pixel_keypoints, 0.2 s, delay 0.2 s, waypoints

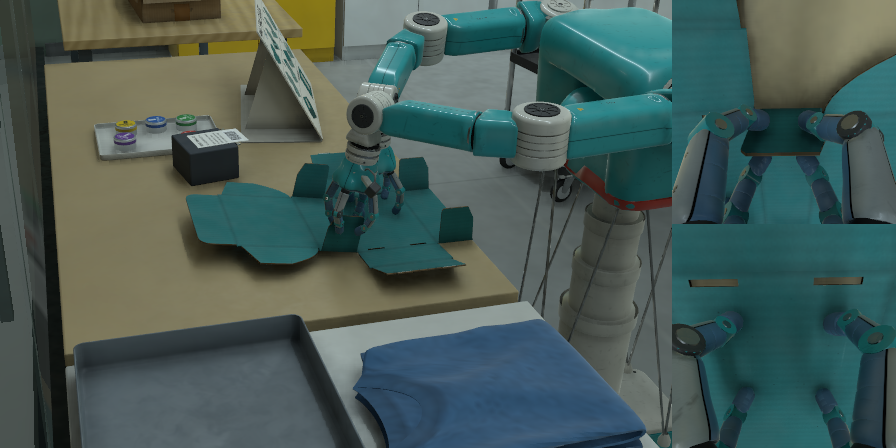R 74 -43 1898, -2 90 44, 86 24 -45, 86, tips 0 -50 123, 48 0 123, 0 50 123, -47 0 123. L 19 -1 1709, -19 90 40, -49 27 -83, 35, tips 0 24 123, 25 0 123, 0 -24 123, -24 0 123. Base. Camera 1629, 2 -89 -45

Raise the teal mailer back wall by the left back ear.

R539397505513469505561489504t500501500i503500503m500501500r490500501 L526409500509503506517496493t500487498i484500496m500516496r517500496 B500500500
